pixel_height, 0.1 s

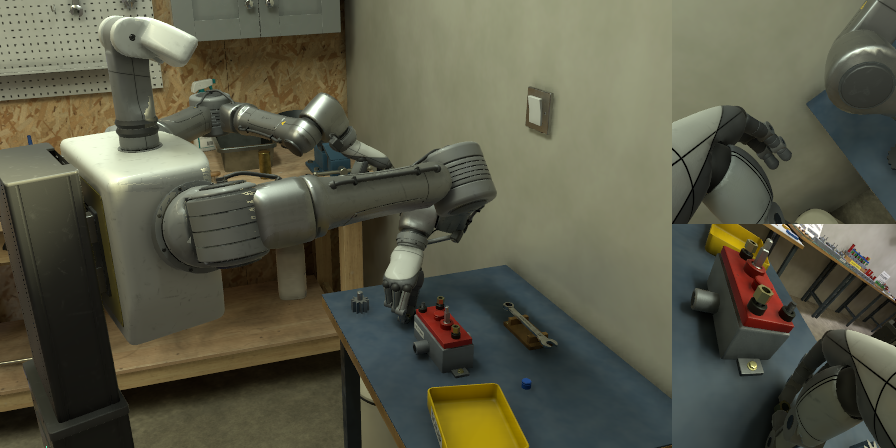R 121 689 1181, -3 100 -7, -44 -7 -89, 0, tips 18 39 122, 19 62 123, 7 48 67, -11 46 60. L 69 510 1416, 0 100 0, -96 0 -26, 67, tips 12 -9 134, 26 -92 136, 6 -93 136, -11 -44 71. Base. Camera 692, -1 37 93, 100 4 0

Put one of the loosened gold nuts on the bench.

R406319002500500500499t500502499i500498499m500501500r500499500 L373199182500500500499t500500500i500500500m500500500r500500500 B500500500
